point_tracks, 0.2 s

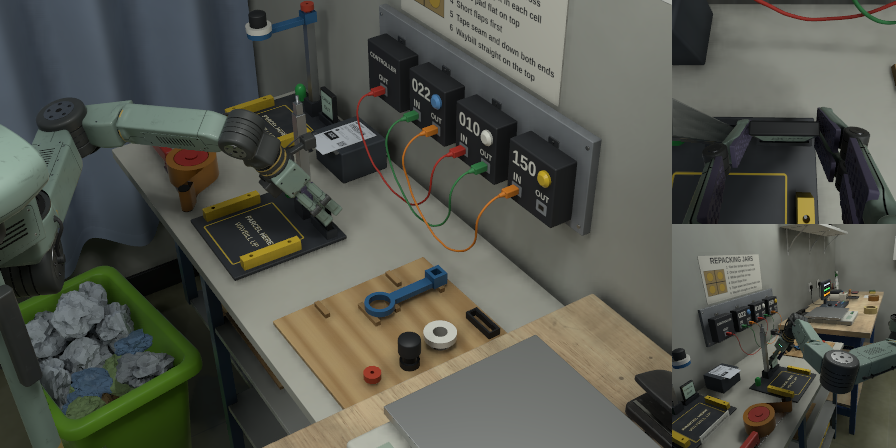R -31 -40 1887, 54 47 69, 49 50 -72, 63. Camera 1165, -6 -80 -60
0: (282.4, 170.1, 1.803)
1: (308.7, 191.7, 1.916)
2: (329.2, 212.5, 1.857)

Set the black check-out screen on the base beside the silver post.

0: (282.6, 169.6, 1.802)
1: (307.9, 190.4, 1.918)
2: (330.1, 213.1, 1.853)
